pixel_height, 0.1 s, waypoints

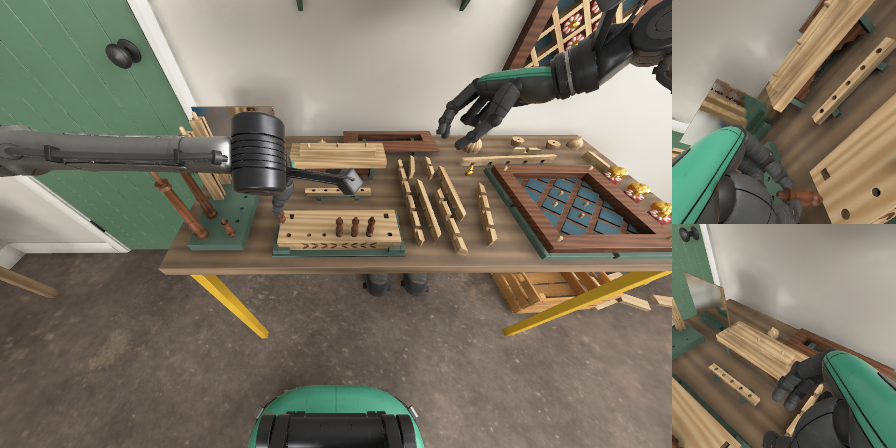R 210 212 374, -53 82 -20, -34 0 94, 28, tips 15 25 124, 24 68 126, 6 68 125, -10 41 66, -22 39 60. L -111 314 302, -26 96 6, 0 6 -100, 3, tips 15 -32 124, 16 -57 125, 7 -45 63, -10 -41 57, -22 -41 51. Base. Head 0 38. Camera 423, 0 78 63, 100 0 0

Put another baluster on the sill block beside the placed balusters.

R453134210500500500501t500500500i500499500m500500500r500500500l500500500 L301206113499500500497t501490497i501510496m500500500r499499499l500500500 B500501500 E501500
